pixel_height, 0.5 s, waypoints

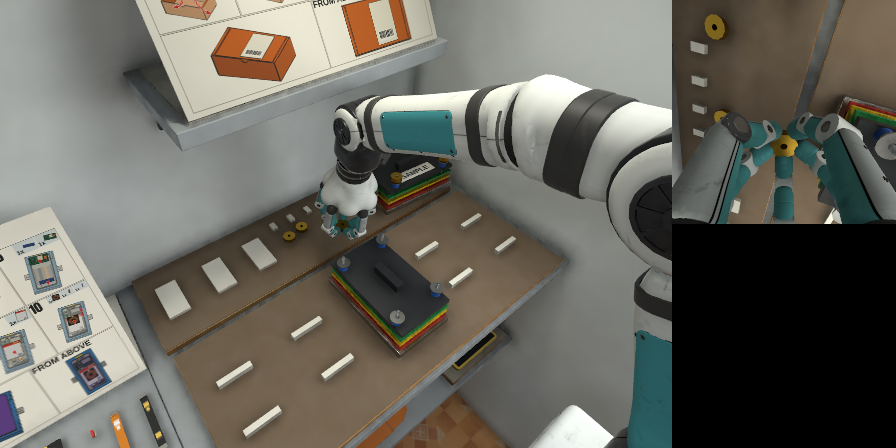R 8 553 558, -11 98 17, -7 16 -98, 19, tips 0 -17 146, 17 -5 146, 10 14 146, -10 14 146, -17 -5 146. Base. Camera 648, -1 70 71, 100 1 0

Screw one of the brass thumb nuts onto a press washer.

R339233133490465488485t500512493i482505490m490487491r511486490l517504490 B500500500
